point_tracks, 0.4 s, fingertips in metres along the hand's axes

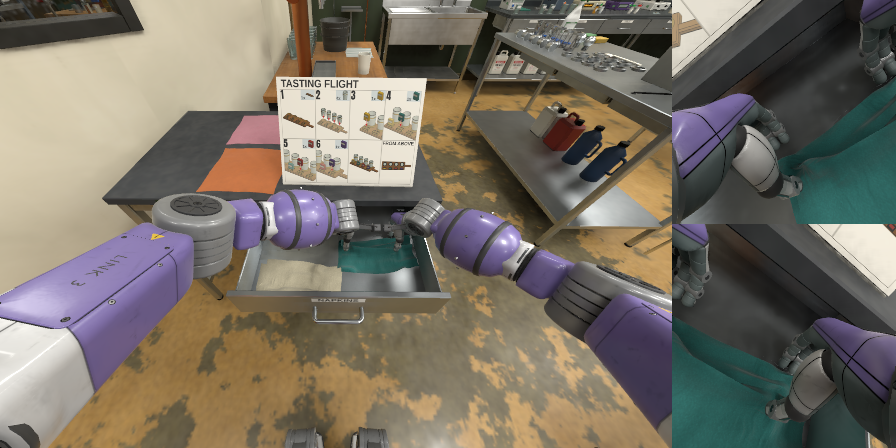R 188 52 721, 0 71 70, 1 -70 71, 46, tips 15 16 124, 21 77 125, 4 77 125, -12 78 122. L 31 51 721, 1 71 70, 0 70 -71, 46, tips 15 -16 124, 21 -77 125, 4 -77 126, -12 -78 121. Base. Head 0 50. Camera 1330, 0 -64 -77
0: (401.3, 211.1, 0.637)
1: (395.4, 247.1, 0.697)
2: (391.7, 231.7, 0.744)
3 thumb: (0.015, 0.016, 0.124)
4 index: (0.021, 0.077, 0.125)
5 middle: (0.004, 0.077, 0.125)
6 ring: (-0.012, 0.078, 0.122)
10: (345.7, 210.8, 0.637)
11: (345.0, 246.9, 0.697)
12: (344.5, 231.4, 0.744)
13 thumb: (0.015, -0.016, 0.124)
14 index: (0.021, -0.077, 0.125)
15 middle: (0.004, -0.077, 0.126)
16 ring: (-0.012, -0.078, 0.121)
base: (0.000, 0.000, 0.000)
head: (-0.001, 0.871)

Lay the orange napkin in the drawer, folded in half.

0: (402.2, 210.7, 0.628)
1: (395.8, 246.5, 0.691)
2: (392.2, 230.8, 0.737)
4 index: (0.021, 0.077, 0.126)
10: (345.8, 210.2, 0.628)
11: (345.1, 246.1, 0.691)
12: (344.5, 230.3, 0.737)
14 index: (0.021, -0.078, 0.126)
